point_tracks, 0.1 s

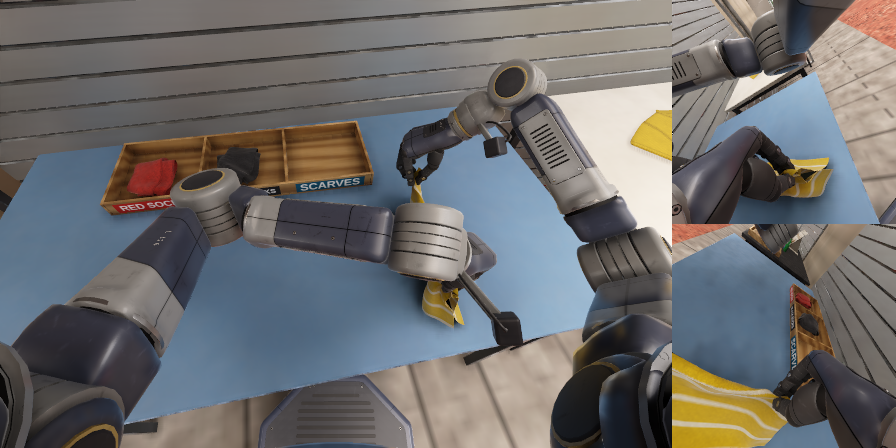R 164 -96 611, 1 57 82, -98 -14 11, 0, tips 16 37 124, 21 49 125, 6 49 125, -12 47 122, -28 49 109. L 196 100 477, 1 57 82, -87 41 -28, 0, tips 14 -37 125, 22 -50 126, 7 -49 127, -13 -47 122, -27 -49 110. Base. Head 0 55. Camera 1377, 0 -57 -82
0: (426.0, 131.2, 0.513)
1: (416.5, 178.5, 0.610)
2: (407.1, 177.3, 0.612)
3: (0.016, 0.037, 0.124)
4: (0.021, 0.049, 0.125)
5: (0.006, 0.049, 0.125)
6: (-0.012, 0.047, 0.122)
7: (-0.028, 0.049, 0.109)
10: (482.0, 246.9, 0.379)
11: (447.8, 285.9, 0.474)
12: (456.8, 280.2, 0.480)
13: (0.014, -0.037, 0.125)
14: (0.022, -0.050, 0.126)
15: (0.007, -0.049, 0.127)
16: (-0.013, -0.047, 0.122)
17: (-0.027, -0.049, 0.110)
base: (0.000, 0.000, 0.000)
head: (-0.001, 0.961)

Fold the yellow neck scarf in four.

0: (400.4, 142.3, 0.525)
1: (395.0, 186.9, 0.623)
2: (385.8, 185.7, 0.625)
3: (0.019, 0.072, 0.107)
4: (0.019, 0.028, 0.115)
5: (0.005, 0.040, 0.120)
7: (-0.028, 0.050, 0.109)
10: (447.0, 257.2, 0.393)
11: (420.4, 293.3, 0.488)
12: (429.5, 287.8, 0.494)
13: (0.020, -0.074, 0.106)
14: (0.019, -0.029, 0.115)
15: (0.005, -0.037, 0.120)
16: (-0.013, -0.048, 0.122)
